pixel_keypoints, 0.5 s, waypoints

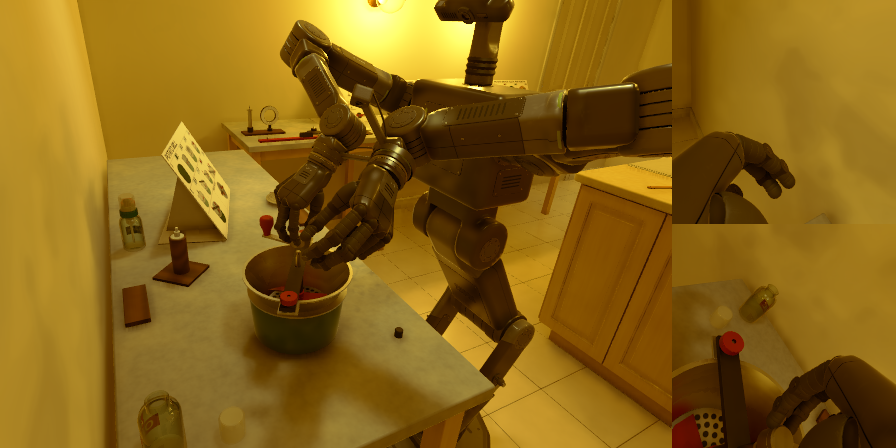R -71 22 791, -14 86 49, -66 29 -69, 17, tips 15 29 124, 24 59 125, 6 63 125, -10 43 56, -22 42 51. L -31 26 531, -78 61 12, -21 -43 88, 44, tips 15 -17 124, 23 -77 126, 6 -76 125, -10 -40 66, -22 -40 60. Base. Camera 584, 5 -90 -43

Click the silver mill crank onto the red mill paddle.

R470439506467519499459525512t501514496i499494498m500491496r499499501l501499501 L549443500t500500500i500500500m500500500r500500500l500500500 B500500500
